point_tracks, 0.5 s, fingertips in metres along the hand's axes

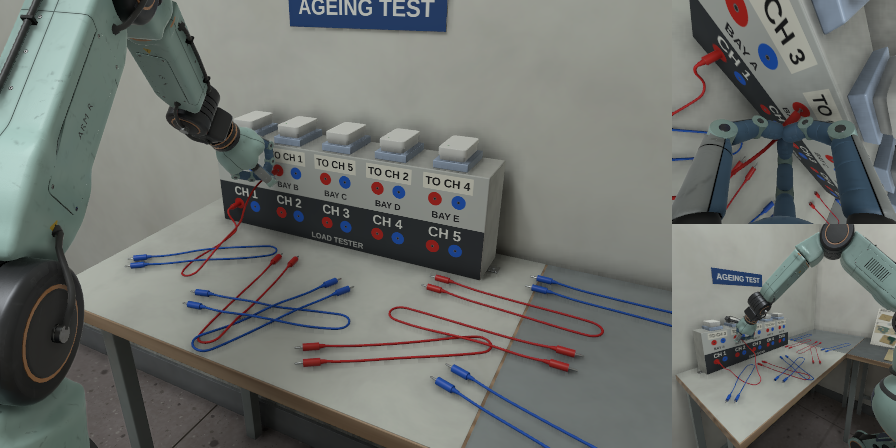R -140 -99 1139, 39 38 84, 91 -26 -31, 0, tips 0 -9 133, 5 3 131, -8 6 133. Base. Camera 546, -3 -90 -43
0: (235.0, 145.5, 1.039)
1: (262.5, 176.1, 1.143)
2: (271.2, 173.2, 1.136)
3 thumb: (0.000, -0.009, 0.133)
4 index: (0.005, 0.003, 0.131)
5 middle: (-0.008, 0.006, 0.133)
base: (0.000, 0.000, 0.000)

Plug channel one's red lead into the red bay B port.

0: (233.4, 158.5, 1.038)
1: (265.3, 174.6, 1.148)
2: (273.7, 171.2, 1.139)
3 thumb: (0.000, 0.004, 0.123)
4 index: (-0.008, -0.005, 0.120)
5 middle: (0.008, -0.005, 0.118)
